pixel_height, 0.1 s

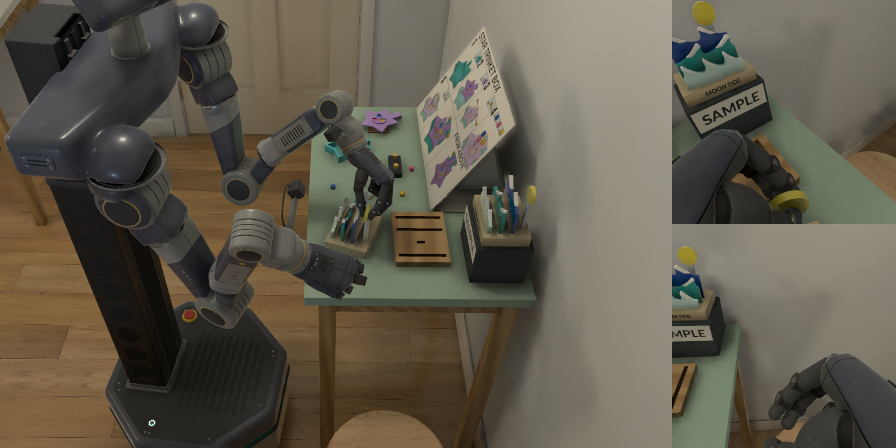R 26 912 771, 19 84 50, 92 2 -39, 13, tips 15 33 125, 23 61 125, 7 61 125, -10 40 66, -22 39 60. L 82 988 1005, -14 88 -45, -96 0 30, 2, tips 15 -38 124, 23 -55 126, 6 -55 125, -10 -43 56, -22 -42 51. Base. Camera 1103, 1 71 70, 100 -1 0

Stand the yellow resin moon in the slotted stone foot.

R343270192500500500501t500500500i500500500r500499499l500500500 L367211114497500498498t503480492i498512495m500510495r500500500l500500500
